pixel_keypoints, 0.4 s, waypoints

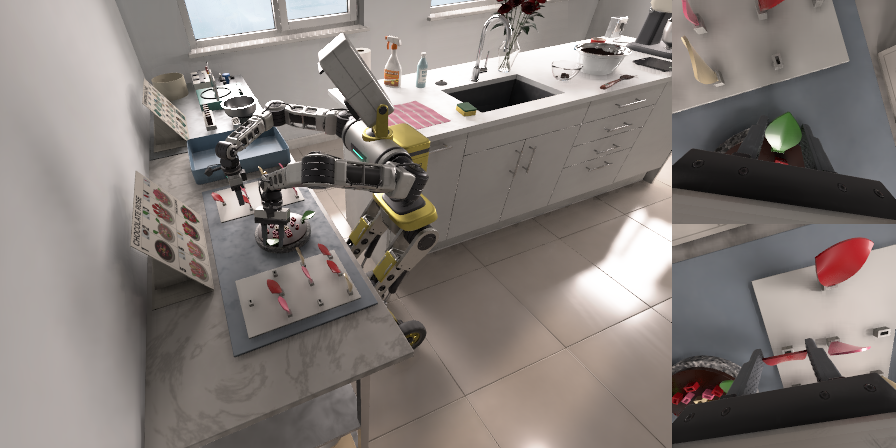R -380 -104 1404, 5 76 65, -38 -59 71, 58. L -217 64 1225, -3 95 32, -99 -7 12, 44. Base. Camera 895, -5 -76 -65

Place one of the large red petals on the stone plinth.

R396421500406466503402453497 L436477501430526501445528502 B500500500
